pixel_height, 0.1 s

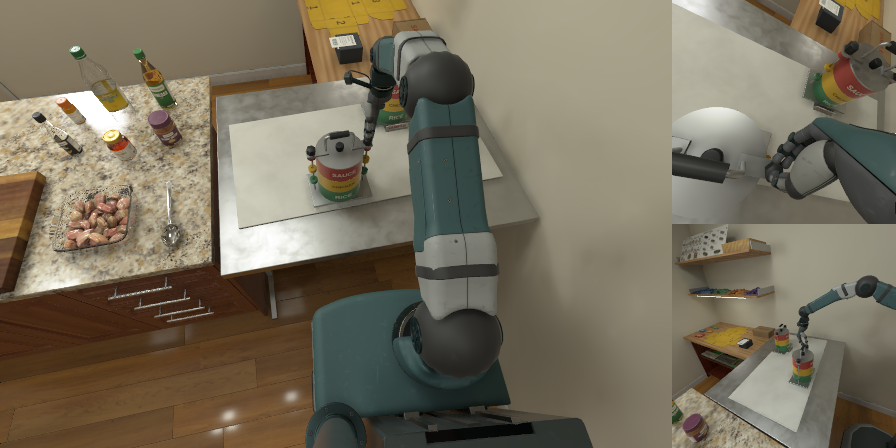R 97 697 667, -13 80 -58, 17 60 78, 11, tips 16 36 123, 24 60 124, 7 65 125. Base. Head -4 62. Camera 934, 0 89 47, 100 0 0

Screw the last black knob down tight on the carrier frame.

R369135236499557500497t500500500i500499500m500497499 B500500500
